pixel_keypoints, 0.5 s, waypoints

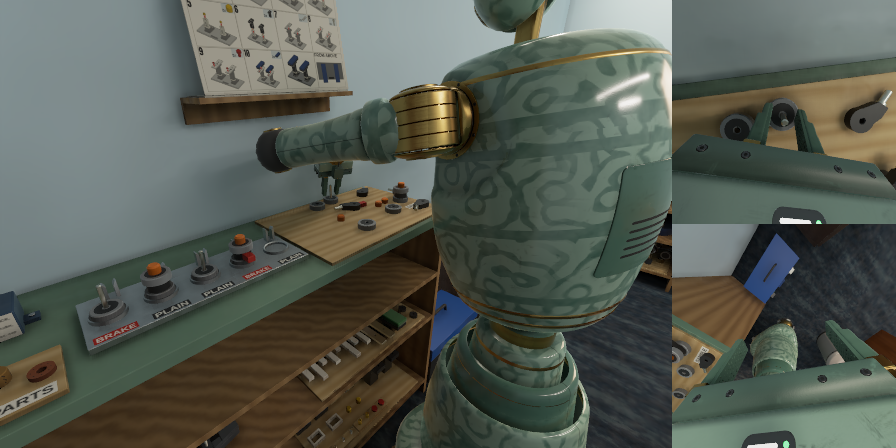R 536 -273 1076, 2 92 40, 99 -7 9, 110. L -19 -109 1058, -11 74 66, 92 -17 35, 32. Base. Camera 371, -2 -92 -40

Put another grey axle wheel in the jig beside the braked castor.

R664320500 L497396494496444490490445500 B500500500
